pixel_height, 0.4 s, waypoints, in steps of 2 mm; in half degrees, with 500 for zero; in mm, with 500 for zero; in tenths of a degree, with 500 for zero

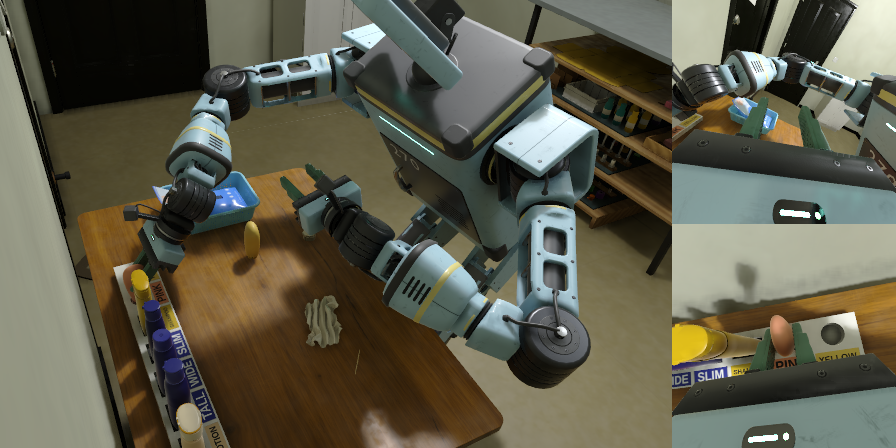R -341 829 817, -54 78 -31, -49 0 87, 24. L -24 585 862, -56 1 83, 81 -21 55, 44. Base. Camera 1598, 5 62 78, 100 -7 0

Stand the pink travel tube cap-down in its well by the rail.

R134281384500500500523 L298176507 B500500500
